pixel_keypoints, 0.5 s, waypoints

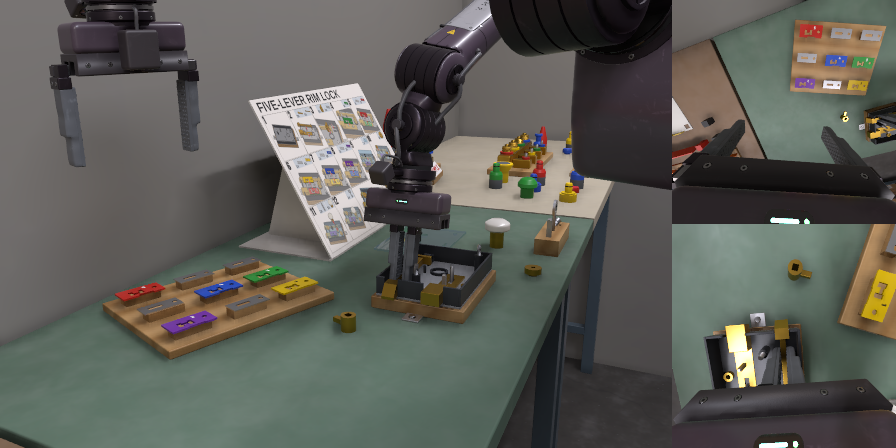R 93 74 891, -8 99 10, -89 -12 45, 7. L -205 -80 647, 3 96 28, 77 -20 61, 110. Base. Camera 1208, -2 -96 -28

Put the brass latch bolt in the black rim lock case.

R571450500578579496550573504 L287200500358372500236395500 B500500500
